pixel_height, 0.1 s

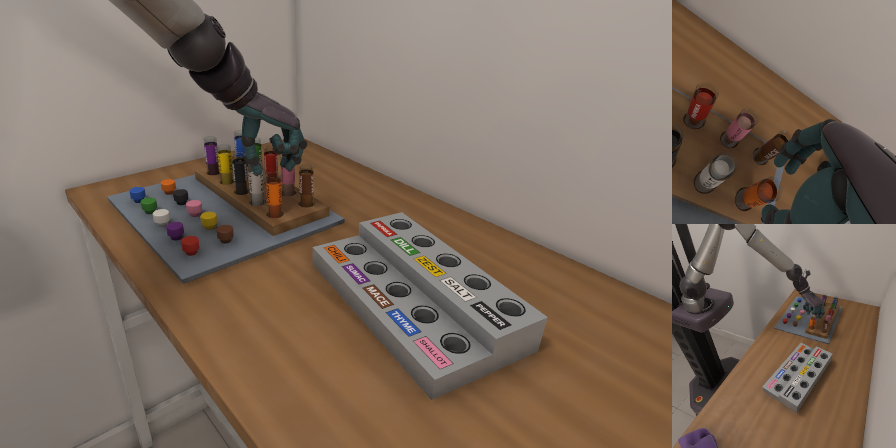R -102 310 770, 0 100 0, 83 0 55, 40, tips 15 19 124, 24 73 125, 6 74 125, -10 40 67, -21 39 59. Base. Camera 435, 1 48 88, 100 -2 0

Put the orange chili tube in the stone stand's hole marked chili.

R273177101500500500494t500504500i500496500m500496500r500500500l499500500
